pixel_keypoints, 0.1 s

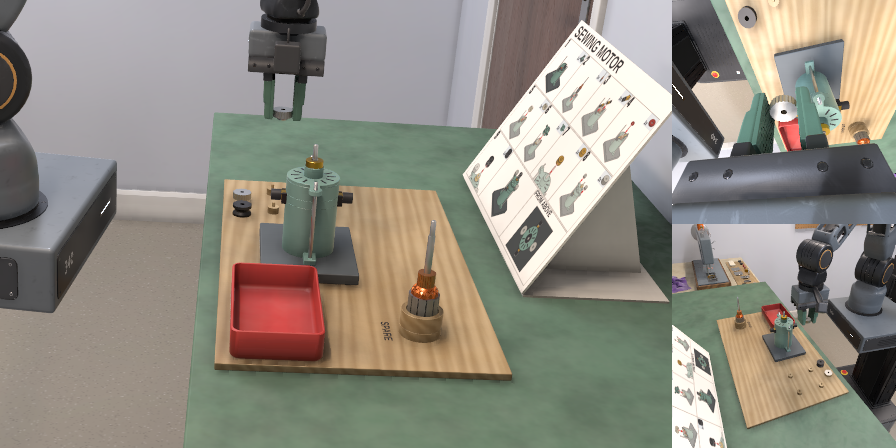R -68 -150 1442, -8 92 38, 100 6 7, 25. Base. Camera 1409, 8 -92 -39

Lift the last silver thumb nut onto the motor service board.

R440201536420329541448337531 B500500500
